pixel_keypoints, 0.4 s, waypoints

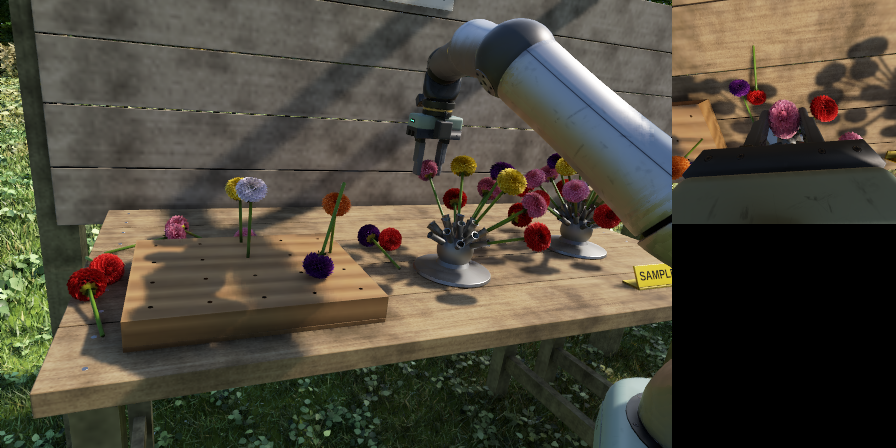R 207 -124 1001, -10 93 35, 94 -2 34, 41. Base. Camera 349, 8 -95 -30

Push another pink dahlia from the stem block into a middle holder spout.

R602349488582430490603431488 B500500500
